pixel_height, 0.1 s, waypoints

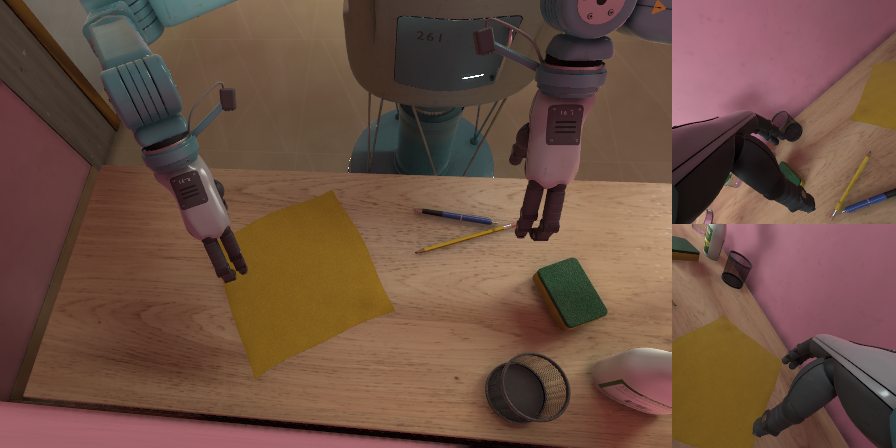R -197 581 252, 1 100 0, 32 0 -95, 88, tips 15 -5 124, 21 98 126, 4 99 125. L 191 520 273, -1 100 0, 4 0 100, 88, tips 15 5 124, 21 -98 126, 4 -99 125. Camera 717, -7 91 42, 100 8 0

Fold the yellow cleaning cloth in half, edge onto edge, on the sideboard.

R229252116501493498471t500516500i500485500m500484500 L461207158500495502471t500484500i500515500m500516500
